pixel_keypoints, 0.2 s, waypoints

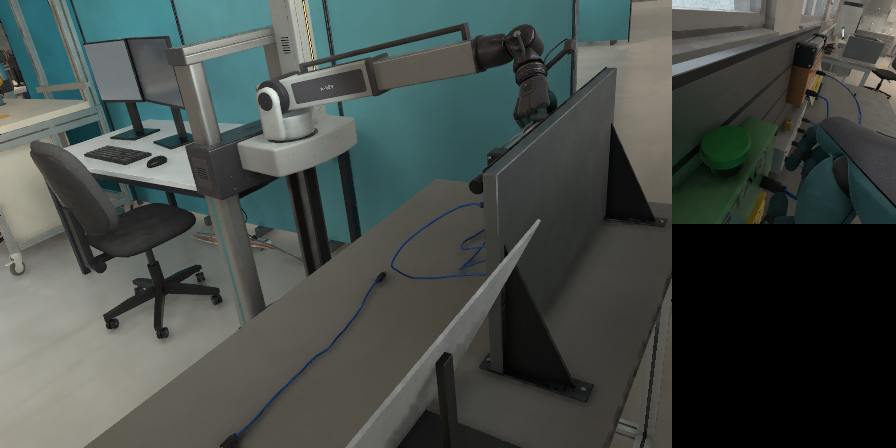R 463 -182 1128, 51 86 9, -59 42 -69, 10, tips 18 27 104, 18 69 105, 6 35 84, -9 31 75, -19 31 69. Base. Camera 592, -15 -90 -42

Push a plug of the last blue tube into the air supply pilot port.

R669288512699359513695365516t500500500i500500500m500501502r500500502l501500501 B500500500
